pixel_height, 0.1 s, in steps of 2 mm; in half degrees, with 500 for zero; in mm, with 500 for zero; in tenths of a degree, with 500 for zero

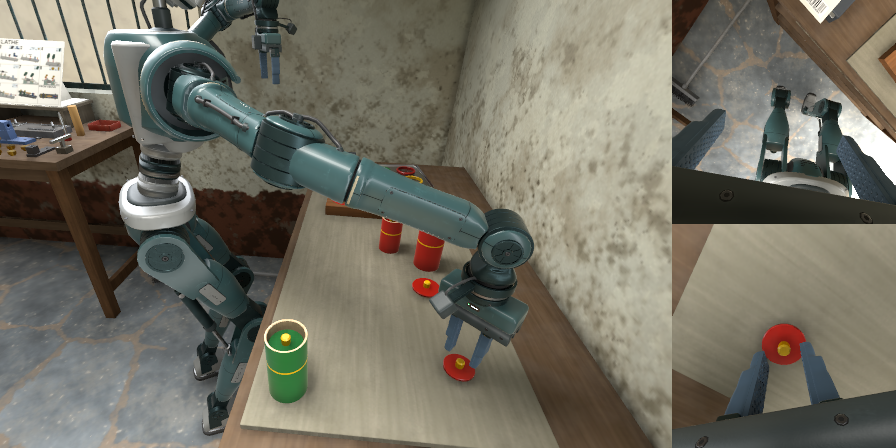R 218 439 368, -1 100 -1, -69 0 72, 32. L -199 161 1156, 0 100 0, 44 0 -90, 110. Base. Camera 1321, 2 51 86, 100 -4 0

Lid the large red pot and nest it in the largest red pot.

R463350440 L269076580 B500500500
